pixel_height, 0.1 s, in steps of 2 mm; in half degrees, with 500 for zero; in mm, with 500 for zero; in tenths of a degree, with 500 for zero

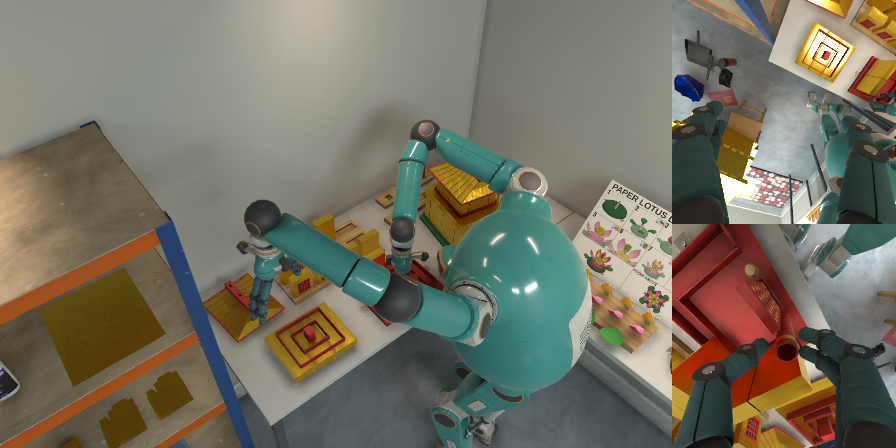R 127 1402 1121, 0 100 -3, 12 -3 -99, 34, tips 0 -26 146, 12 25 147, -12 25 146. L -182 994 780, 0 100 0, 53 0 85, 126, tips 0 75 145, 12 -74 147, -12 -74 147. Base. Camera 2268, -4 71 71, 100 5 0

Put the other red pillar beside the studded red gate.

R399280440500500500501t500500500i500500500m500501501 L277292637 B500500500
